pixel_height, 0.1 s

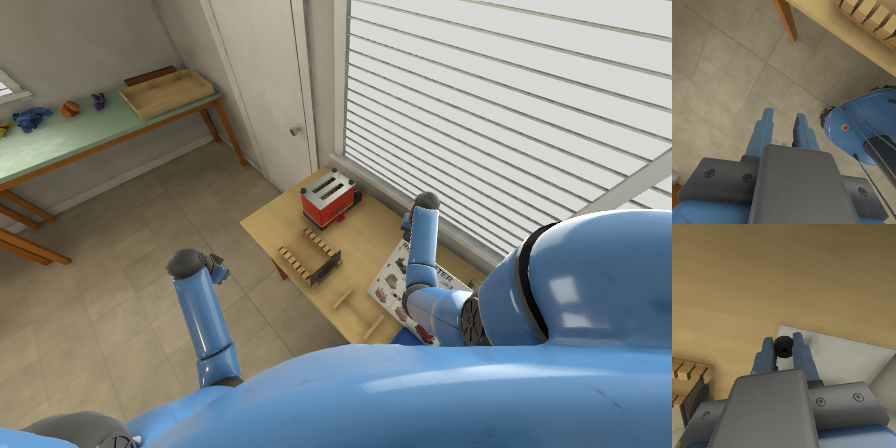R 293 787 466, 0 100 0, 93 0 -36, 23. L -388 712 285, -12 95 27, 90 22 -37, 28. Base. Camera 952, 0 83 56, 100 0 0

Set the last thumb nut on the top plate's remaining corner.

R407237165500500500477 L219272239500500500500 B517520497
